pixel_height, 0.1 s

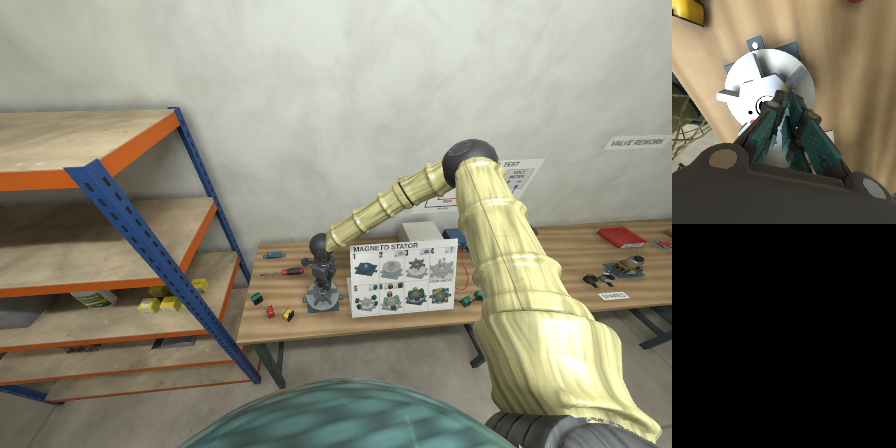R -49 794 527, 0 100 1, 47 0 88, 7. Base. Camera 880, 0 66 75, 100 0 0

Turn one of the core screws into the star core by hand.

R323284084499549500493 B500500500
